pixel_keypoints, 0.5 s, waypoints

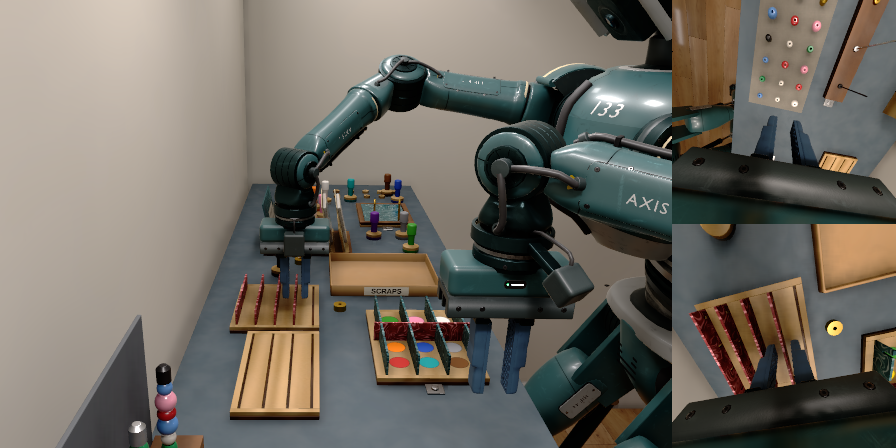R -68 110 1011, -2 95 32, 100 1 3, 20. L 148 144 568, -3 95 32, -100 -2 -4, 20. Base. Camera 466, 2 -95 -32

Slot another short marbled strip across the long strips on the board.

R459504503453604503466604503 L670551500 B500500500
